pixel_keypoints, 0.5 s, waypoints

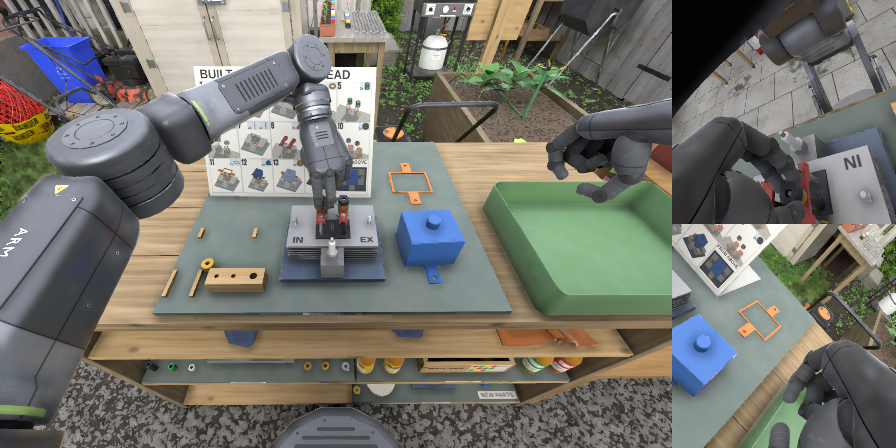R 324 -51 382, 1 68 73, -26 -70 66, 9, tips 17 29 107, 18 64 108, 6 44 74, -10 40 66, -21 39 59. L -30 -50 521, 2 69 72, -33 -68 66, 13, tips 16 -32 124, 24 -60 126, 6 -60 125, -10 -43 56, -22 -42 51. Base. Head 0 45. Camera 494, 0 -68 -73

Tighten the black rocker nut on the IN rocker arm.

R798313501738452505724436497t500500500i500500500m500500500r500500500l500500500 L480375499479452502489469500t501501500i500499500m500498500r500501500l500500500 B500500500
